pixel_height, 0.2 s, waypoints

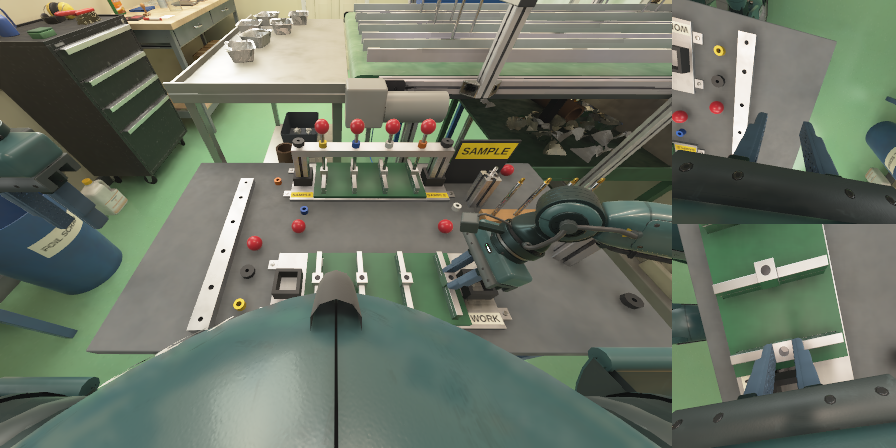R 236 420 197, -35 94 0, 1 0 100, 22. L -370 246 205, 0 100 0, -100 0 0, 41. Base. Head 0 52. Camera 478, 0 78 62, 100 0 0

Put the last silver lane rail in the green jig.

R452276057500500500479 L077217232499500500500 B500500500 E500499
